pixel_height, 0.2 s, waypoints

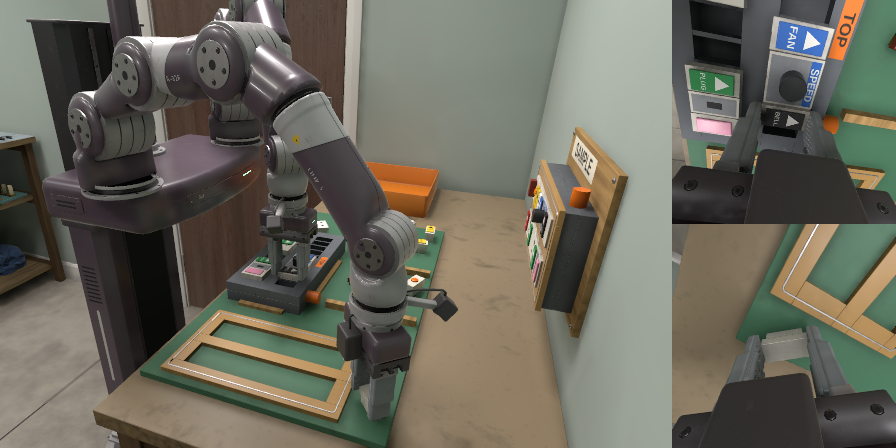R 58 436 439, -1 100 0, -36 0 93, 44. L -76 409 719, 1 100 1, 95 0 -32, 44. Base. Camera 481, 1 40 92, 100 -3 0

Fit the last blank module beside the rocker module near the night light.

R369393044500500500460 L289274058500500501490 B501500499
